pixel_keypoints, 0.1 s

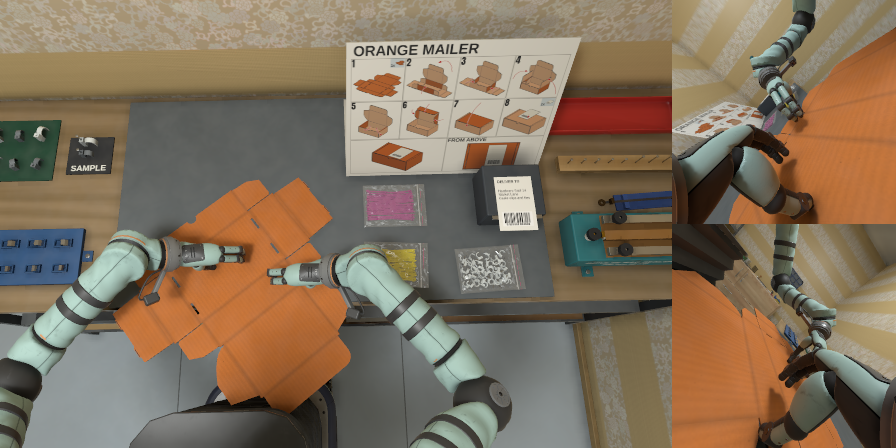R -95 116 982, -34 20 92, -94 -13 -32, 53, tips 8 4 103, 18 69 106, 4 69 105. L -225 78 992, 29 21 93, -93 27 23, 51, tips 14 -6 104, 18 -70 105, 4 -69 105. Base. Camera 1808, 0 -28 -96

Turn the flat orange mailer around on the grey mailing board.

R468590499470601500432597496t513499500i500500500m500500500 L359542506376561506408548504t494502500i500500500m500500500 B500500500
